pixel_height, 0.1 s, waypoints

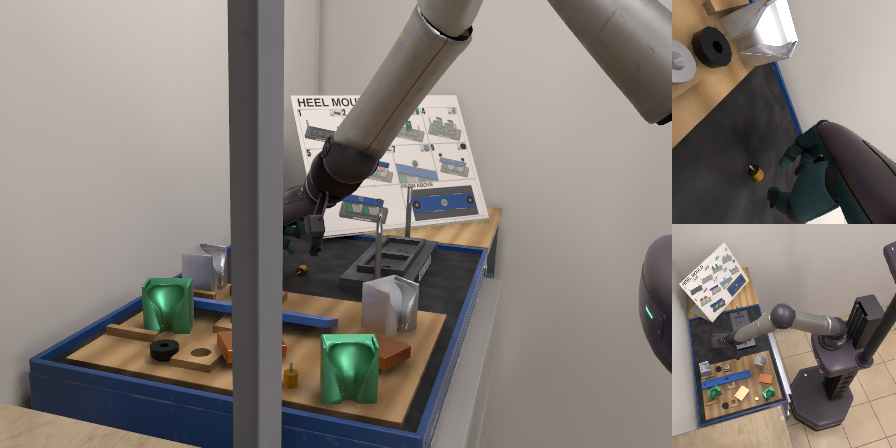R -48 310 1039, 19 82 54, -94 0 33, 13, tips 15 27 124, 15 67 125, 6 44 74, -10 40 66, -22 39 60. Base. Camera 357, 1 25 97, 100 -3 0

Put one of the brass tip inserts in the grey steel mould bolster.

R300249045512498495501t500500501i500500500m500500500r500500499l501500500 B500499500
